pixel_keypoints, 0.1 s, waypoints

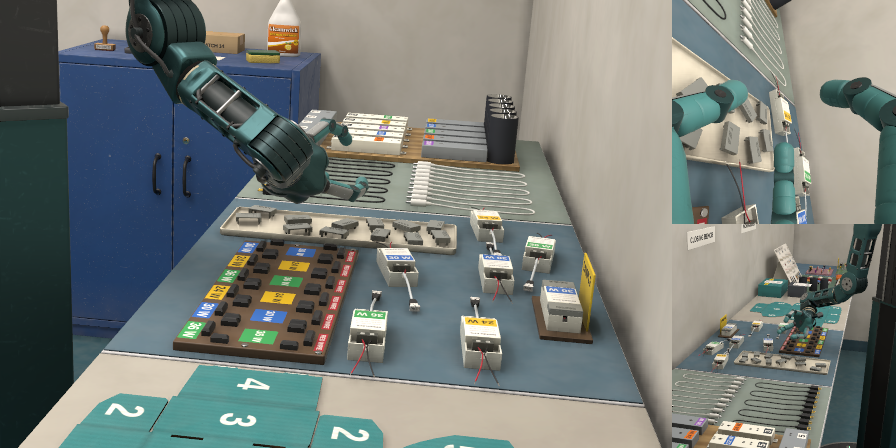R 9 -87 1480, 57 -7 82, 75 -36 -55, 63, tips 0 -40 152, 34 20 152, -34 20 152. Base. Camera 462, 5 -96 -28

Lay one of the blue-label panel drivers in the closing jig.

R515416440509480440558429468t500501500i500500500m500501500 B501500500
